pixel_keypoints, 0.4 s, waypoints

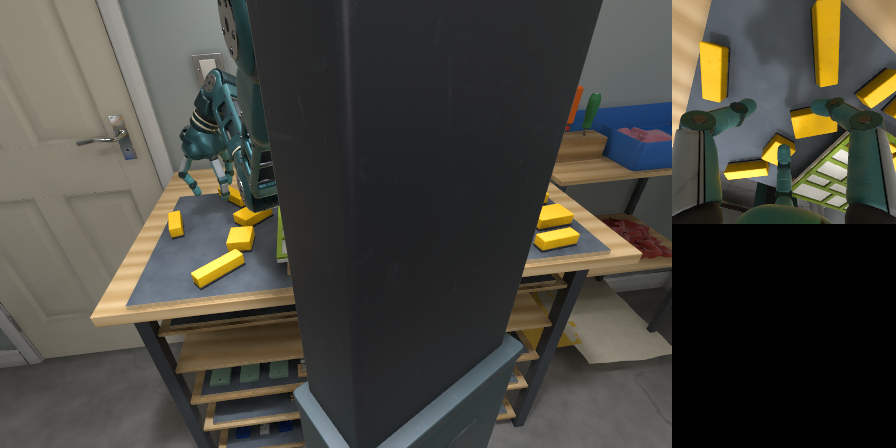R -292 -88 910, 6 81 58, 99 -12 7, 74, tips 0 -45 153, 39 22 153, -39 23 153. Base. Camera 1404, -5 -83 -55

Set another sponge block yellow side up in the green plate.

R322403501316478486359464509t500500500i500500500m500500500 B500500500
